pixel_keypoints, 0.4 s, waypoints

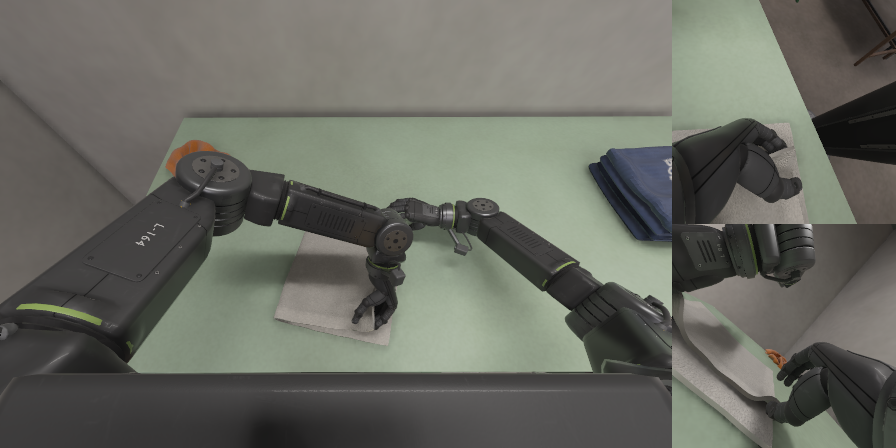R 142 4 678, -66 31 69, -73 -47 -49, 29, tips 13 19 104, 18 60 105, 4 60 105, -10 60 102, -23 61 92. L 56 200 542, -63 76 14, -70 -48 -53, 28, tips 13 -19 104, 18 -60 105, 4 -60 105, -11 -60 102, -23 -62 91. Base. Head 0 57. Camera 1411, 0 -54 -84

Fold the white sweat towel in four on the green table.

R616476480575506480565495485t500500500i500500500m500500500r500500500l500500500 L602594461555656465567664460t500501500i501501500m500500500r500500500 B500500500
